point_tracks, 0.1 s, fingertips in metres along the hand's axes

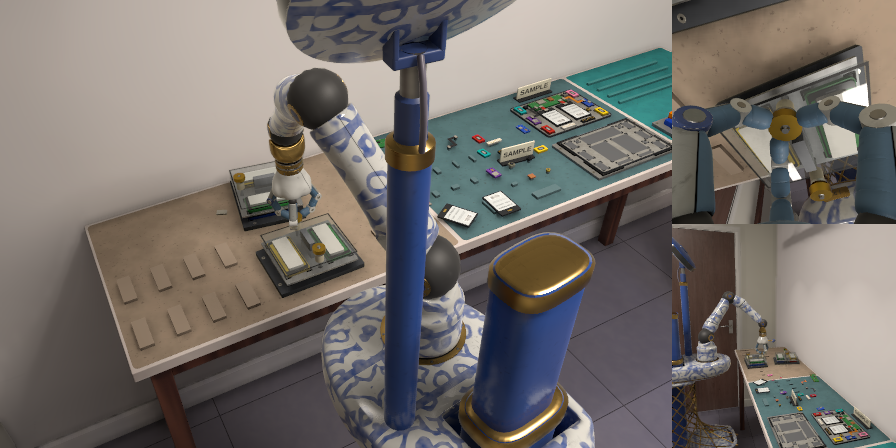R -93 -7 1519, 5 76 65, 90 25 -36, 24, tips 0 -20 131, 20 9 131, -17 5 130. Base. Camera 1046, -4 -76 -64
0: (290.1, 177.9, 1.441)
1: (286.5, 217.4, 1.527)
2: (303.1, 222.2, 1.511)
3 thumb: (0.000, -0.020, 0.131)
4 index: (0.020, 0.009, 0.131)
5 middle: (-0.017, 0.005, 0.130)
base: (0.000, 0.000, 0.000)

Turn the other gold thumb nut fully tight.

0: (291.1, 177.4, 1.443)
1: (286.9, 216.8, 1.529)
2: (304.8, 221.6, 1.512)
3 thumb: (0.000, -0.021, 0.131)
4 index: (0.021, 0.011, 0.131)
5 middle: (-0.019, 0.006, 0.130)
